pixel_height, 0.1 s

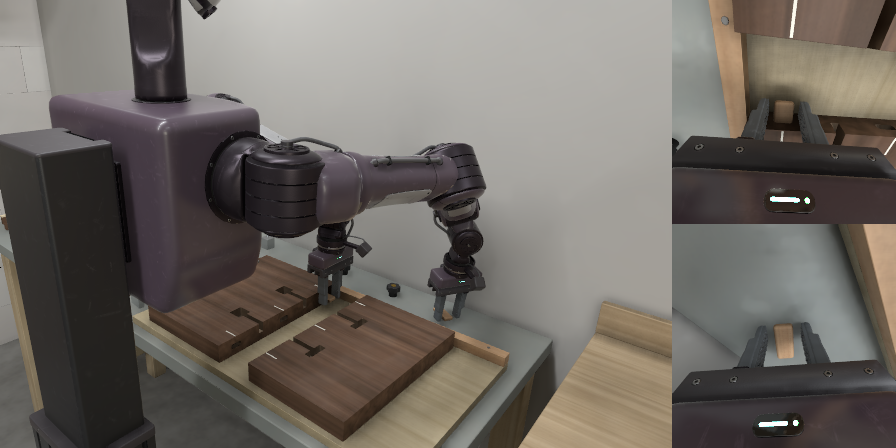R 280 631 1090, -6 99 13, -94 -1 -35, 40. L 2 602 1108, -1 100 0, -63 -1 -77, 36. Base. Camera 630, 1 35 93, 100 -3 0

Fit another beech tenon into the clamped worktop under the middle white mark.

R446313000500500500500 L329295027500500500500 B500500500
